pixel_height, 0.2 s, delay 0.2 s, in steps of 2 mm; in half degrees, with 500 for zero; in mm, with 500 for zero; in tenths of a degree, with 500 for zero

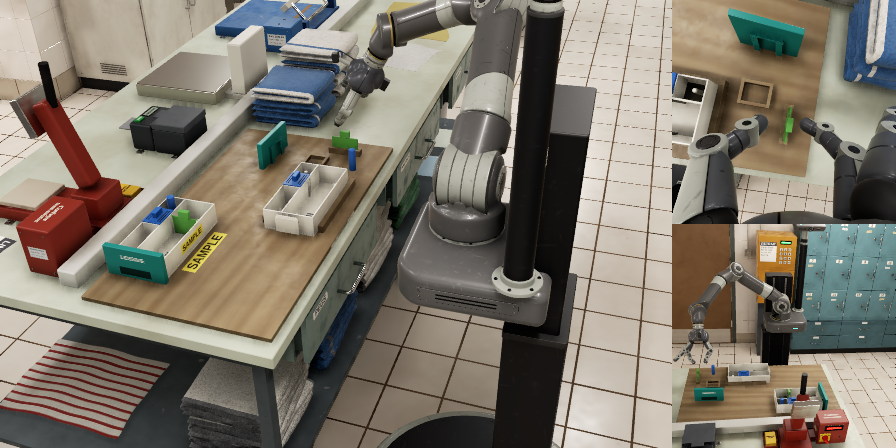R -23 922 1922, -47 87 15, 23 -4 97, 42, tips 0 -34 176, 30 125 157, 0 32 178, -30 125 157. Base. Camera 1946, -3 56 83, 100 5 0

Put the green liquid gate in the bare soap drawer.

R345115504492514503501t500500500i500501499m500500500r500501499 B500500500
